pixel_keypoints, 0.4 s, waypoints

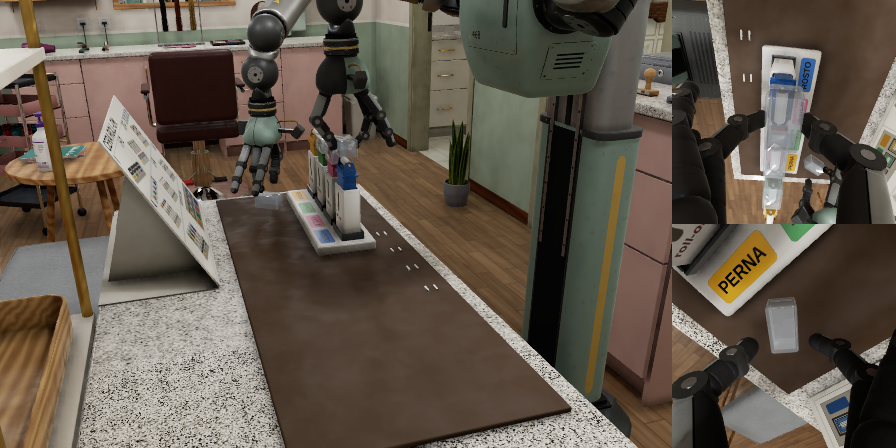R -151 -95 1351, 2 93 36, -35 35 -87, 45, tips 0 -32 145, 23 99 132, 0 30 147, -23 103 129. L 15 -148 1091, 4 93 36, -96 13 -23, 24, tips 0 21 144, 23 -79 145, 0 -21 146, -23 -86 142. Base. Camera 1231, -3 -93 -37

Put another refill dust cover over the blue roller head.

R427354500438427502423442498t500500500i500505496m500500500r500500500 L505271505500374508515372504t500472486i500500500m500543475r500500500 B500500500
